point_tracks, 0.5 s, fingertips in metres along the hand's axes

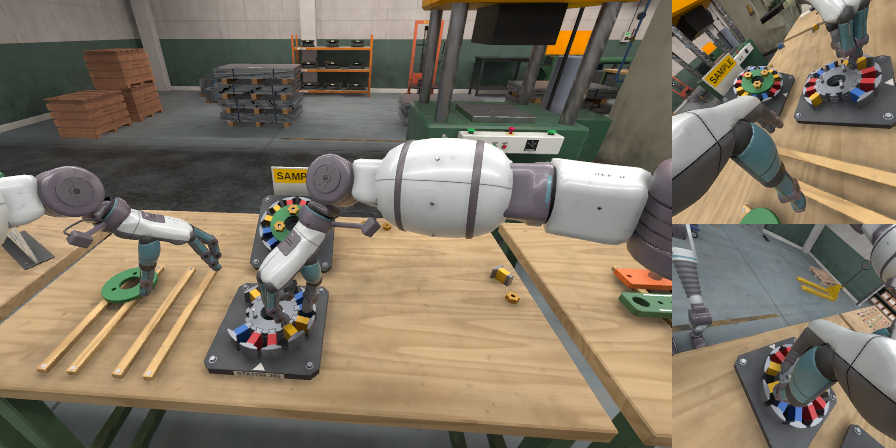R -77 161 580, 4 84 55, -85 32 -41, 13, tips 21 34 154, 23 81 154, 9 54 93. L -330 109 665, 1 85 53, -81 32 -50, 119, tips 21 14 152, 30 -128 154, 5 -130 154. Base. Head 4 32. Camera 521, 0 -85 -53
0: (285.6, 259.3, 0.514)
1: (301.9, 305.2, 0.587)
2: (286.0, 312.7, 0.573)
3 thumb: (0.021, 0.034, 0.154)
4 index: (0.023, 0.081, 0.154)
5 middle: (0.009, 0.054, 0.093)
10: (164.4, 226.8, 0.601)
11: (145.1, 287.5, 0.630)
12: (213.6, 261.4, 0.700)
13 thumb: (0.021, 0.014, 0.152)
14 index: (0.030, -0.128, 0.154)
15 middle: (0.005, -0.130, 0.154)
base: (0.000, 0.000, 0.000)
head: (0.068, 0.558)

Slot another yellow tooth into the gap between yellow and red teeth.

0: (285.6, 266.2, 0.527)
1: (302.0, 310.0, 0.600)
2: (286.1, 317.7, 0.586)
3 thumb: (0.022, 0.035, 0.154)
4 index: (0.023, 0.082, 0.154)
10: (164.5, 226.8, 0.602)
11: (145.2, 287.5, 0.631)
12: (213.6, 261.4, 0.700)
13 thumb: (0.021, 0.013, 0.152)
14 index: (0.030, -0.130, 0.153)
